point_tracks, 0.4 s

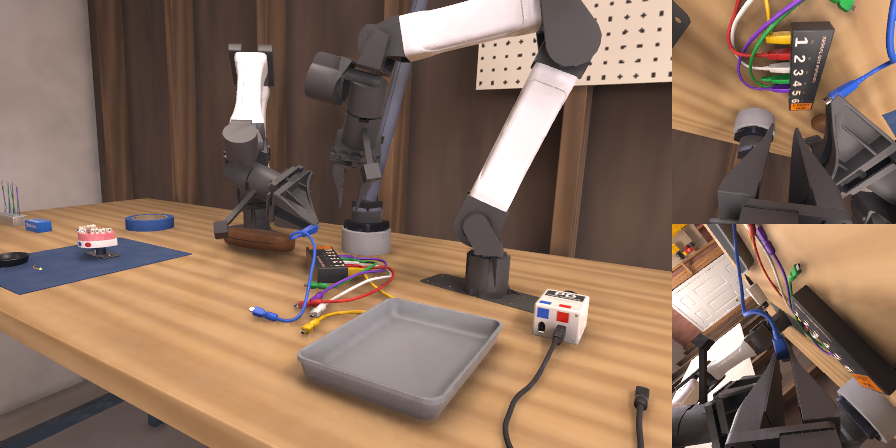R -42 2 774, 86 42 -30, -15 76 63, 14. L 22 -36 789, -13 78 61, -99 -15 -2, 25. Camera 226, 2 -98 -18
0: (250.5, 194.6, 0.809)
1: (310.6, 216.2, 0.763)
2: (308.1, 232.1, 0.784)
10: (359.8, 137.4, 0.716)
11: (334.7, 199.4, 0.789)
12: (361.2, 203.4, 0.790)

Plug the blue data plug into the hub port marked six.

0: (275.9, 199.4, 0.836)
1: (342.3, 210.0, 0.814)
2: (339.7, 222.8, 0.822)
10: (350.5, 140.4, 0.691)
11: (334.7, 199.6, 0.778)
12: (359.9, 207.2, 0.765)
